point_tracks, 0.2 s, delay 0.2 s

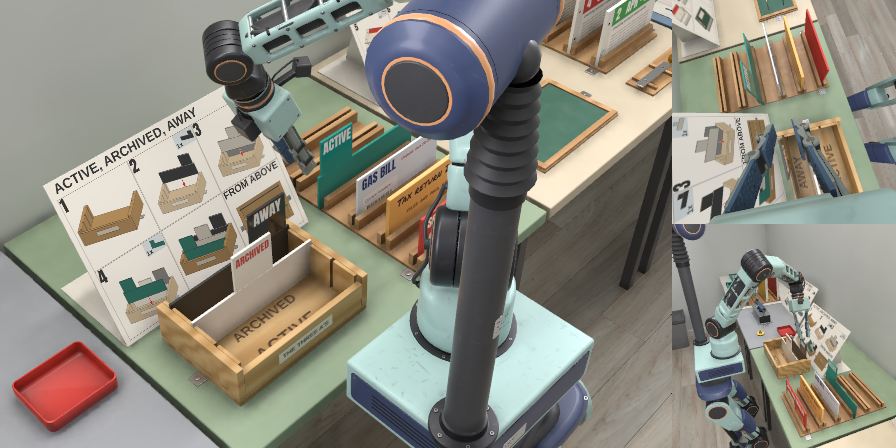R -64 -108 1568, 30 45 84, 72 47 -51, 30. Base. Camera 1237, 0 -73 -68
0: (268.8, 115.5, 1.468)
1: (284.9, 149.3, 1.581)
2: (306.5, 162.8, 1.556)
base: (0.000, 0.000, 0.000)

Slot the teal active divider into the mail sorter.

0: (295.3, 79.6, 1.538)
1: (308.2, 114.4, 1.651)
2: (329.4, 126.8, 1.626)
